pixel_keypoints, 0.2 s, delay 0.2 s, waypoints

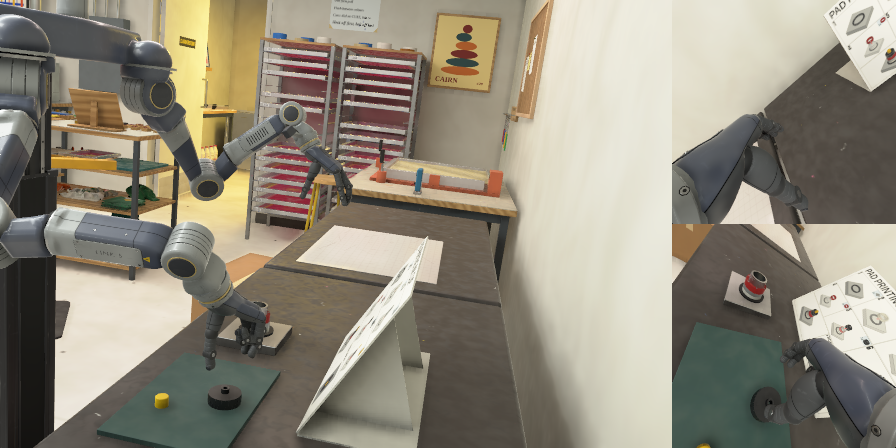R -181 226 1051, -10 97 22, 63 -10 77, 69, tips 16 5 124, 24 88 125, 6 88 125, -10 40 66, -22 39 60. L -32 -70 1631, -11 97 21, -96 -16 24, 96, tips 15 12 123, 21 -106 124, 4 -106 125, -13 -107 122, -28 -104 102. Base. Camera 1286, 11 -97 -21

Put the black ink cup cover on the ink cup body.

R395624480372739474407710487t500500500i500500500m500501500r500500499l500500500 L492393500 B500500500
